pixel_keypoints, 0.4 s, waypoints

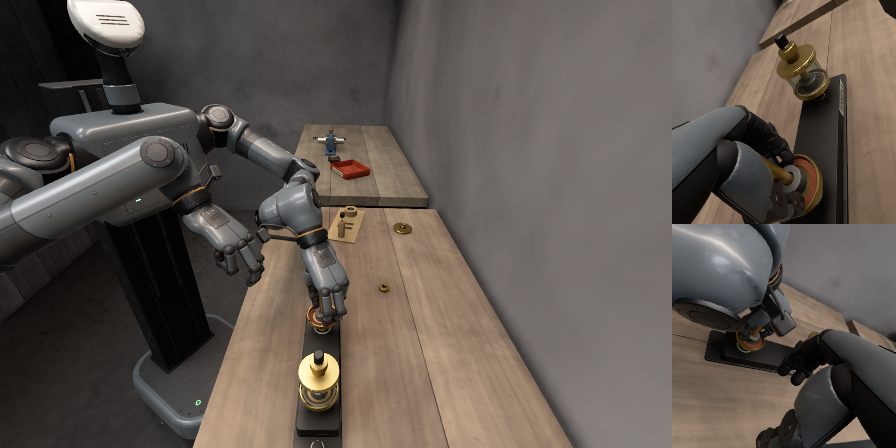R -190 87 590, -3 85 52, 88 27 -40, 62, tips 17 8 124, 27 87 125, 6 87 125, -13 40 67. L -28 176 630, -1 87 50, -57 -42 71, 31, tips 16 -22 123, 26 -69 125, 6 -69 124, -13 -42 59. Base. Camera 564, 2 -85 -52

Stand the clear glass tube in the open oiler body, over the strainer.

R423450727412514689446523721t500498500i500501500m500500500r500500500 L489481421481552434498575423t500500500i500499500m500499500r500501507 B500500500
